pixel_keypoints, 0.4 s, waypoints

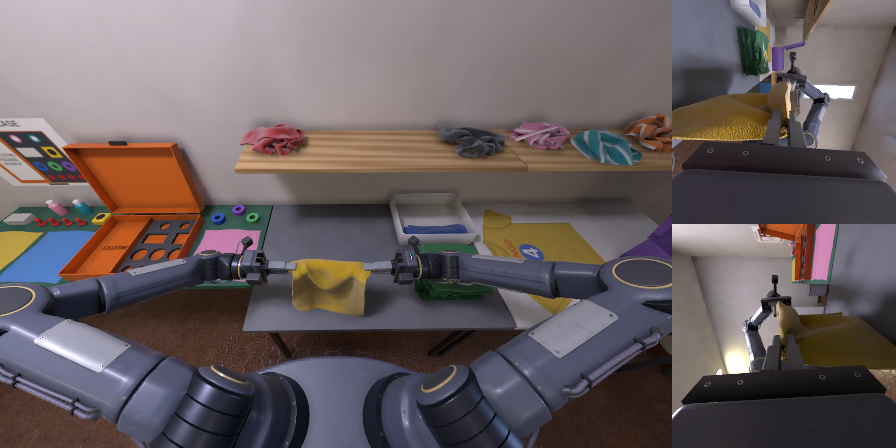R 89 123 620, -100 5 5, 7 60 80, 7. L -121 122 619, 100 4 6, 7 -60 -79, 9. Base. Head 0 48. Camera 774, 0 -67 -74

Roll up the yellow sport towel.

R575561504531560512531568496 L412561504455560512456568496 B500500500 E501500
